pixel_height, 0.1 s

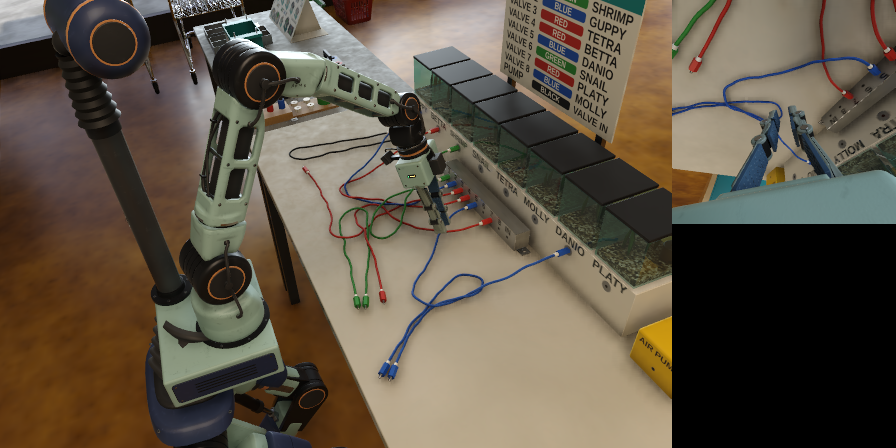R 152 799 958, 29 95 -14, 42 0 91, 19. Base. Camera 929, -7 63 77, 99 10 0

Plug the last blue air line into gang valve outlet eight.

R433234132499530501500
